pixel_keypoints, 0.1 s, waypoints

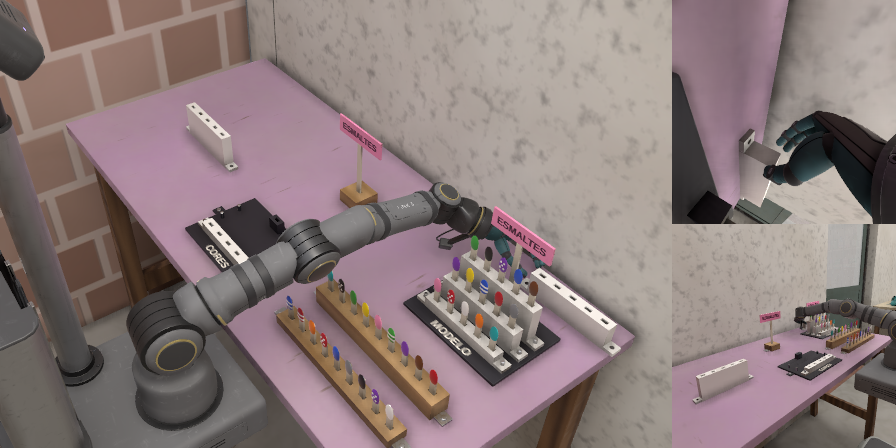R 376 82 1423, 51 84 -19, 81 -39 45, 31, tips 13 17 105, 18 60 106, 3 61 105. Base. Camera 1046, 0 -75 -66

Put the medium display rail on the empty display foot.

R663492495693575499702566491t500508500i500492500m500493500 B500500500
